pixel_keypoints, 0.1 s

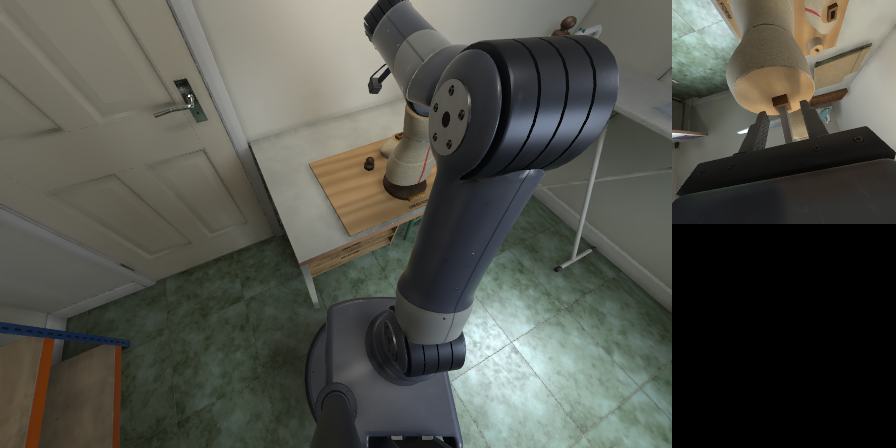R 233 -321 572, 64 12 76, -44 -76 48, 46. Base. Camera 664, 0 -53 -85

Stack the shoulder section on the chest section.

R556253465588312468571291470 B500500500
